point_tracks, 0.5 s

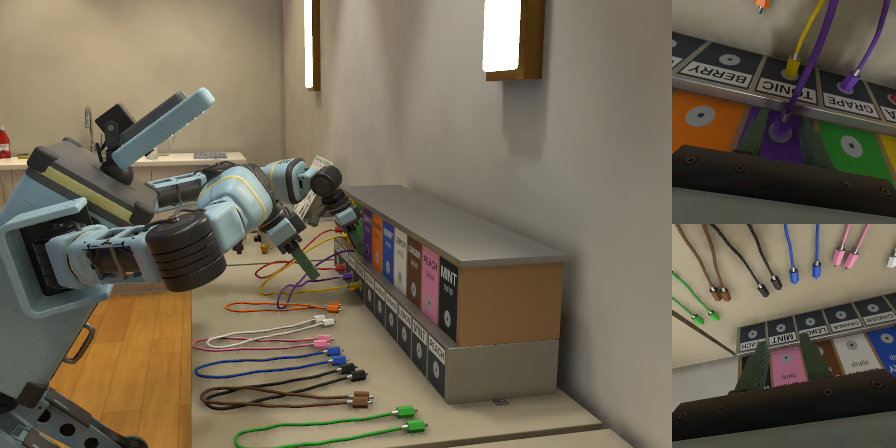R -50 91 1324, 57 78 28, -21 -18 96, 38. L 64 66 1837, 43 87 25, -21 -17 96, 38. Base. Camera 557, -1 -98 -19
0: (273.5, 221.8, 1.291)
1: (312.2, 272.8, 1.296)
2: (306.9, 265.4, 1.352)
10: (339.6, 209.0, 1.807)
11: (355.8, 245.1, 1.865)
12: (360.9, 249.5, 1.809)
base: (0.000, 0.000, 0.000)

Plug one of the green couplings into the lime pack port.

0: (290.1, 238.3, 1.260)
1: (329.1, 291.0, 1.264)
2: (323.1, 282.7, 1.320)
10: (324.3, 193.5, 1.794)
11: (340.6, 230.6, 1.852)
12: (345.2, 234.7, 1.796)
